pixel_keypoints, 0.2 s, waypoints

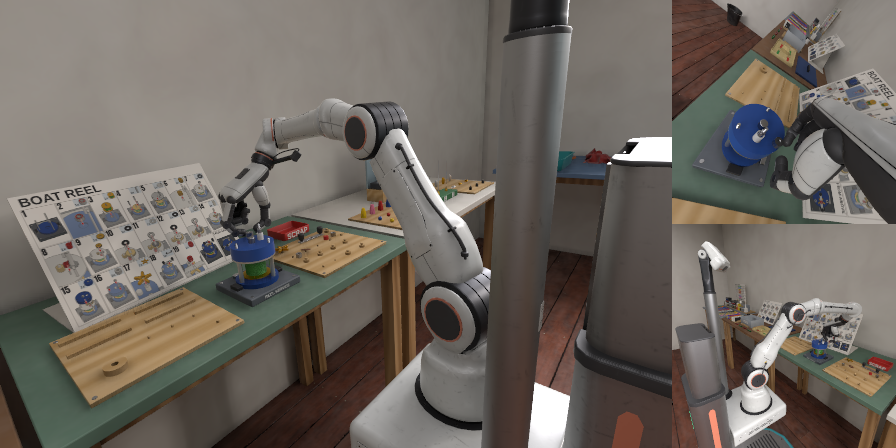R -237 30 997, 8 95 30, -77 25 -59, 10, tips 24 43 155, 25 87 156, 9 62 105, -14 57 94, -30 55 84. Base. Camera 426, -8 -95 -30

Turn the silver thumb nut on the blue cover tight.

R402454476415516479402522474t500501500i500502500m500500499r500501500l500500500 B500500500
